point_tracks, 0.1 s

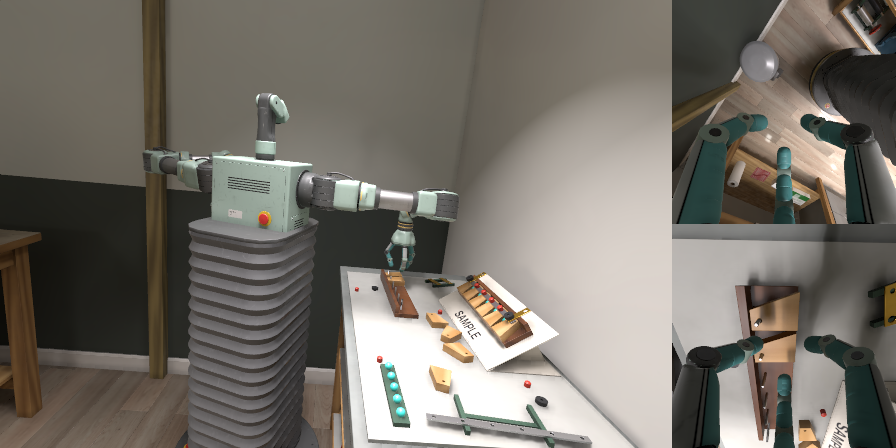R 257 168 1473, -9 97 21, 88 18 -45, 54, tips 0 -35 146, 30 17 146, -30 18 146. L -507 -48 1667, -9 97 21, 94 15 -31, 44, tips 0 30 147, 25 -15 146, -26 -15 147. Base. Camera 547, 9 -97 -21
0: (402.8, 235.9, 1.448)
1: (390.2, 262.7, 1.489)
2: (407.8, 266.8, 1.456)
3: (0.000, -0.035, 0.146)
4: (0.030, 0.017, 0.146)
5: (-0.030, 0.018, 0.146)
10: (224.5, 186.3, 1.642)
11: (229.8, 213.5, 1.658)
12: (218.0, 211.5, 1.677)
13: (0.000, 0.030, 0.147)
14: (0.025, -0.015, 0.146)
15: (-0.026, -0.015, 0.147)
base: (0.000, 0.000, 0.000)

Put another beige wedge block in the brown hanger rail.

0: (402.5, 232.9, 1.472)
1: (389.2, 260.2, 1.500)
2: (408.3, 262.4, 1.493)
3: (0.000, -0.037, 0.146)
4: (0.032, 0.018, 0.146)
5: (-0.032, 0.018, 0.146)
10: (224.6, 186.3, 1.643)
11: (229.9, 213.5, 1.658)
12: (218.1, 211.5, 1.678)
13: (0.000, 0.030, 0.146)
14: (0.026, -0.015, 0.146)
15: (-0.026, -0.015, 0.146)
